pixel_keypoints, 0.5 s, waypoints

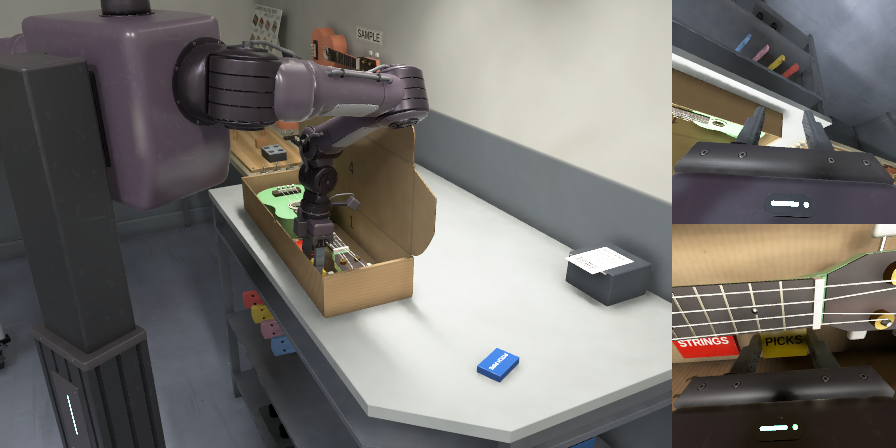R -54 91 1391, -7 92 38, 39 38 -84, 59. L -408 -119 1514, 31 65 70, -79 -24 57, 50. Base. Camera 683, -2 -91 -41

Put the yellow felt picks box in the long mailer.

R480489502470549506484575499 L310373500 B500500500
